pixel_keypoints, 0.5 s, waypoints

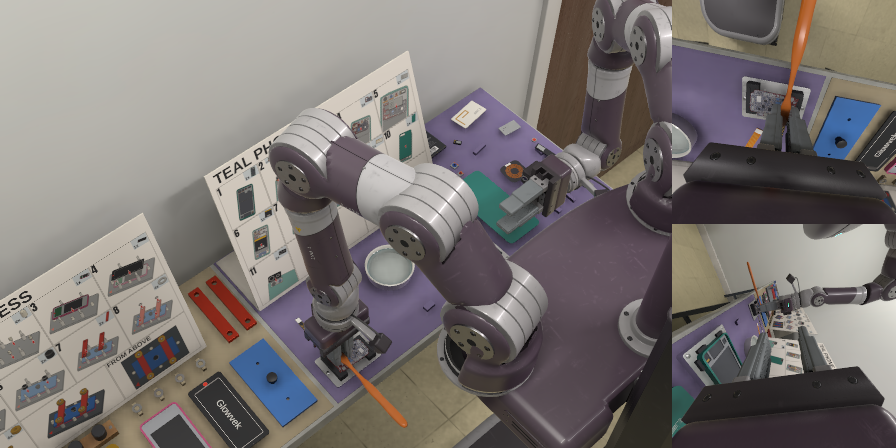R 289 -14 1561, -77 54 -34, -5 -59 -81, 40. L 5 211 1533, 4 59 81, -77 53 -35, 12. Base. Camera 1401, -4 -59 -81

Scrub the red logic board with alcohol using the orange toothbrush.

R719431500 L502633503500693504509682502 B500500500
